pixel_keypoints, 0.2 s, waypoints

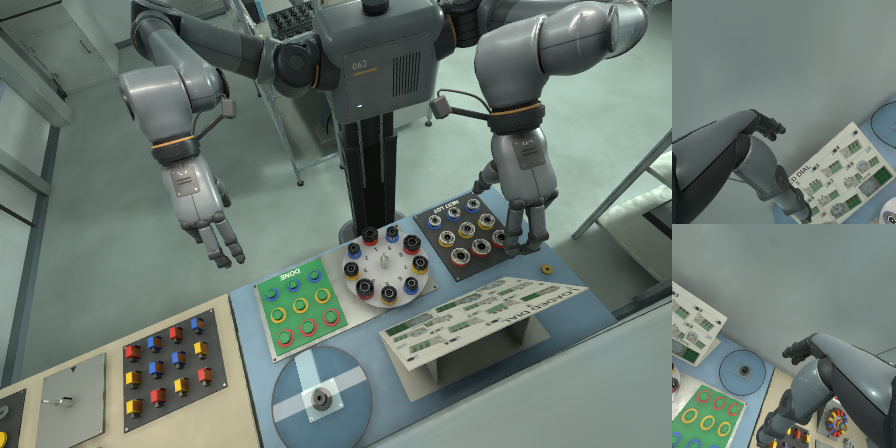R -183 8 549, 10 51 85, 26 81 -52, 96, tips 17 -13 122, 29 106 123, 6 107 125, -13 41 67. L 250 -12 497, 14 54 83, -24 -80 55, 96, tips 17 13 122, 29 -106 123, 6 -107 125, -13 -40 67. Base. Camera 932, -14 -54 -83

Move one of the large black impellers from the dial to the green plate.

R377474545398488535409571548t500500500r500500501 L687408500t500500500r500500500 B500500500
